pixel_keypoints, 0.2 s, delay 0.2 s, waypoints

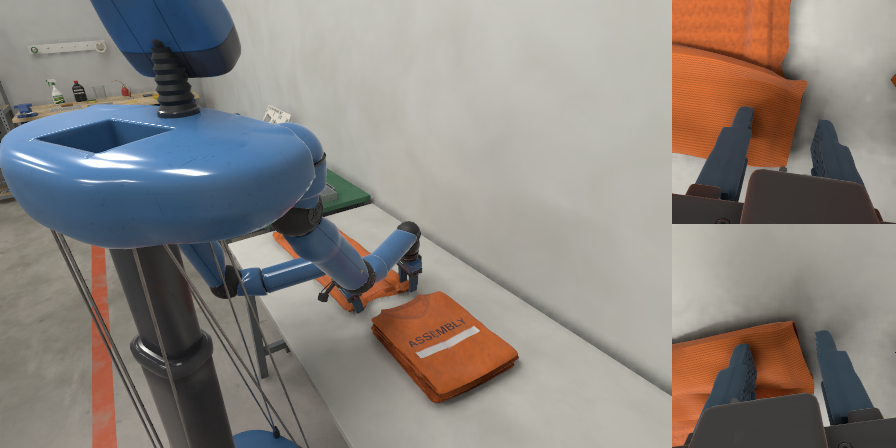R 255 210 1461, 9 82 57, 46 47 -75, 48. L 64 264 1371, 31 71 64, 47 47 -75, 47. Base. Camera 902, -5 -88 -46

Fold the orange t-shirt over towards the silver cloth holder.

R571552504565582504576599504 L507589505523631504513613504 B500499500
